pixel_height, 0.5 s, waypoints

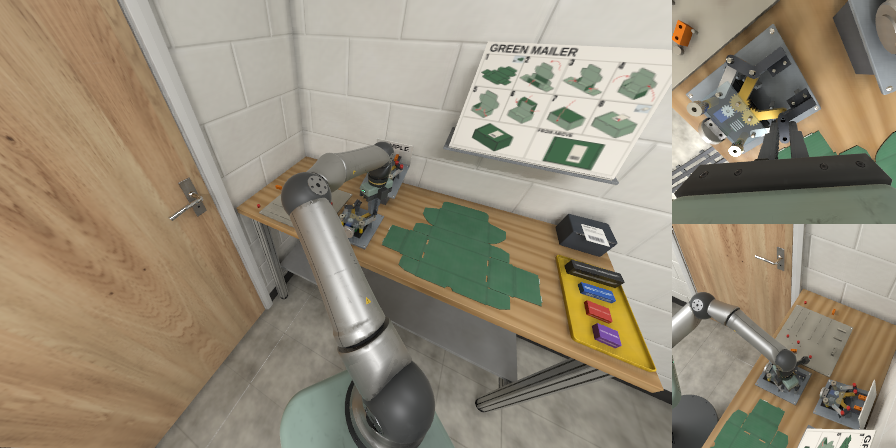R 142 553 656, 0 100 0, 84 0 55, 14. Base. Head -21 44. Camera 627, 0 69 72, 100 0 0

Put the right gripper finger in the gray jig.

R372212057500500500486 E501500
